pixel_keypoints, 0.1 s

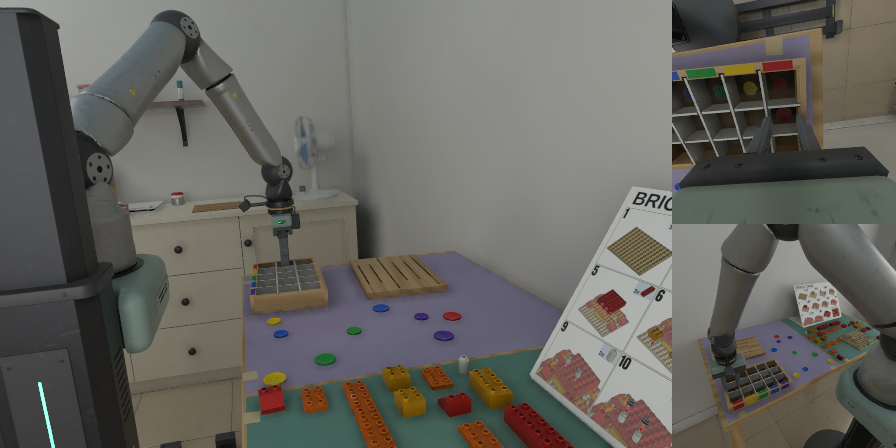R -130 88 1160, 6 98 21, -14 -20 97, 34. Base. Camera 369, -6 -98 -21

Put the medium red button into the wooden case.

R444481500449556497448545503 B500500500
